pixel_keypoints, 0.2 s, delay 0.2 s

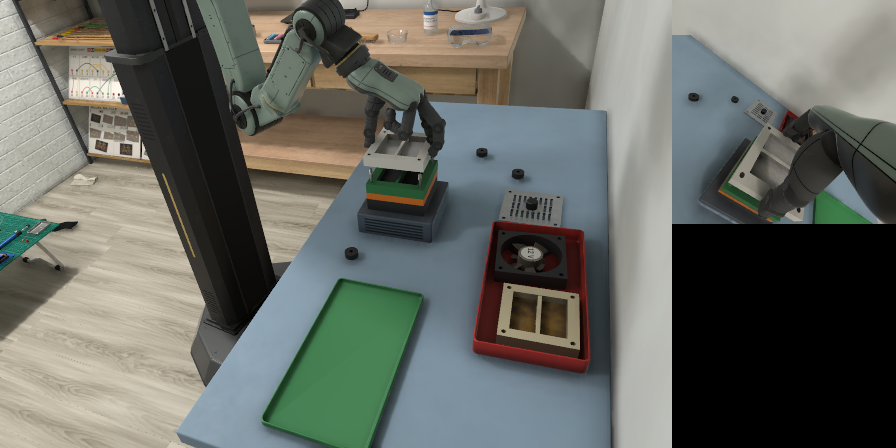R 122 -152 938, 13 79 59, 92 13 -38, 106, tips 19 -7 148, 30 119 151, 8 118 150, -13 52 68. Camera 623, -12 -79 -60

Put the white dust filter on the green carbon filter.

R559294506536381503593386509t502540501i499484503m500484500r500500500
